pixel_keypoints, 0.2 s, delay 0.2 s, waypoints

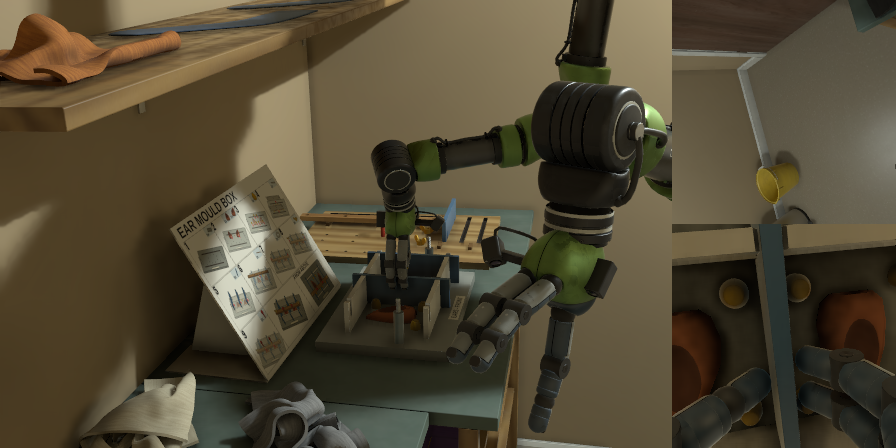R 124 107 1625, 0 99 15, -27 14 -95, 14, tips 0 -16 145, 12 15 146, -12 15 146. L 148 138 721, -48 84 -25, 53 51 68, 126, tips 0 75 145, 12 -74 147, -12 -74 147. Base. Camera 690, -5 -95 -31

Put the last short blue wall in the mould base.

R569437508569527509564531507t500499501i500501500m500501500 L728560500701783501635686501 B500500500
